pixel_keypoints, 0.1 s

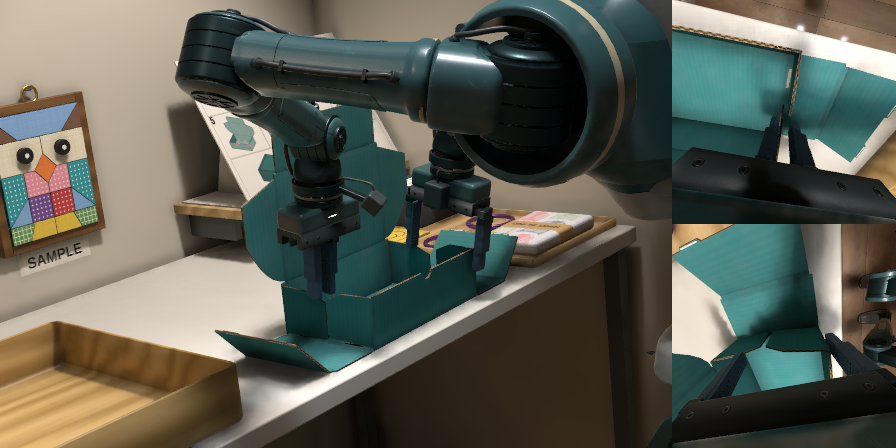R 162 39 1597, -5 93 36, 75 27 -60, 110. L -20 85 1447, 2 94 33, -69 26 -68, 14. Base. Camera 1273, -12 -97 -23

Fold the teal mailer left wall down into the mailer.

R613433503575532502645565501 L460457475461588481471581474 B500500500
